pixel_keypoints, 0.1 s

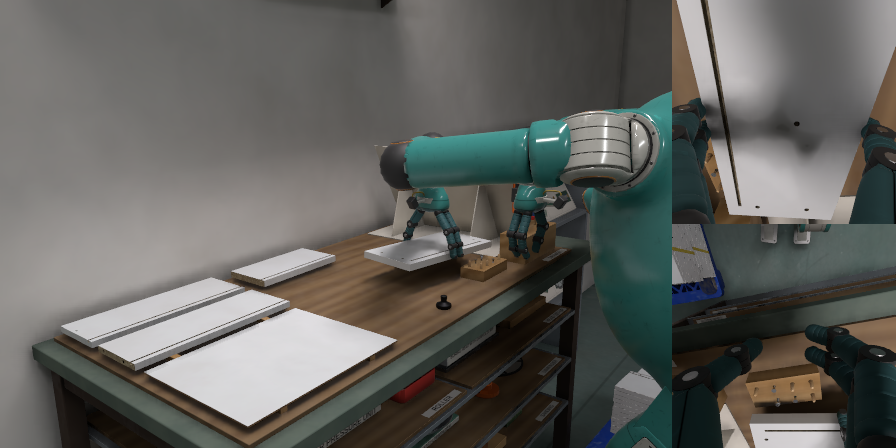R 428 55 1358, 3 97 24, -75 18 -64, 39, tips 0 -29 145, 12 27 146, -12 27 146. L 227 53 1455, 3 98 22, -66 -15 74, 126, tips 0 79 143, 12 -75 145, -12 -76 146. Base. Camera 480, -3 -97 -24

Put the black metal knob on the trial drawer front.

R693457500698531501682540498t500500500i500501500m500501500 L594457500572524498617539502t500487505i500510504m500512504 B501509503
